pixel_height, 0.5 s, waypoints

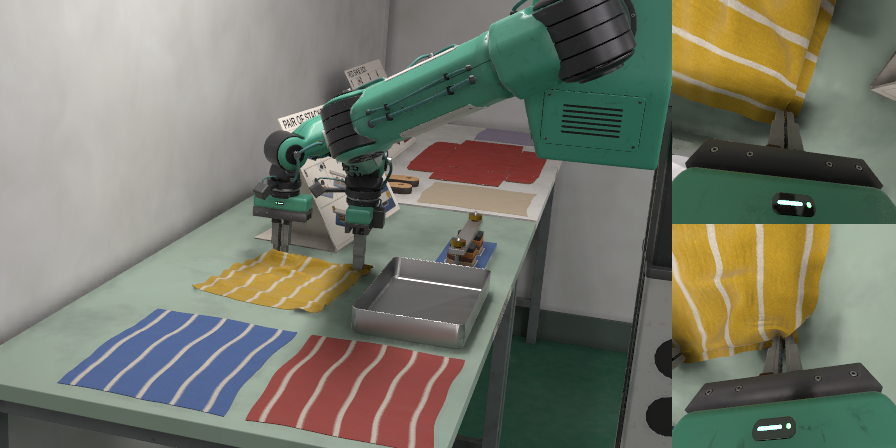R -75 598 1951, -1 100 0, -96 0 26, 6. L 81 595 1899, 0 100 1, 18 -1 98, 2. Base. Camera 614, 2 26 96, 100 -6 0

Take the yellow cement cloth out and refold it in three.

R274251014500500500531 L358261019500500500499 B500500500
